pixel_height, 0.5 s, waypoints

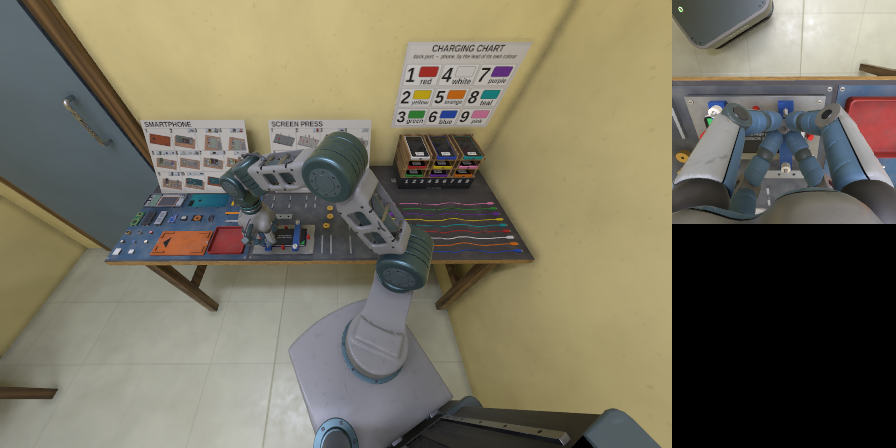R -239 635 433, 1 100 1, -71 0 71, 12, tips 0 -16 157, 15 0 157, 0 15 156, -15 0 156. Base. Head -27 52. Camera 717, 0 79 62, 100 0 0

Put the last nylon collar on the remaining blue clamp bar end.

R265240073499500500497t500501499i497500499m500499499r503500499 B500500500
